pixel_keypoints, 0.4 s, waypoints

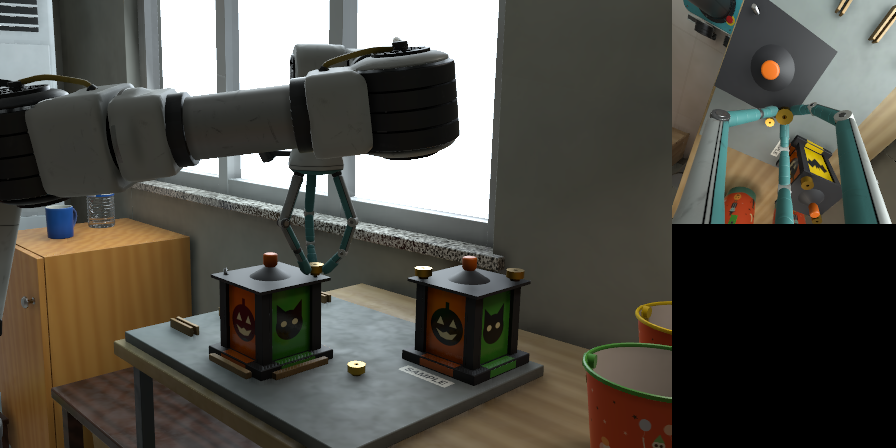R -31 64 1075, -1 98 18, 74 -11 66, 20, tips 0 -16 198, 15 8 199, -14 9 198. Base. Camera 1224, 1 -98 -18

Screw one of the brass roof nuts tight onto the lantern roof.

R478446501471560518486563484t500510497i482491493m516492494 B500500500
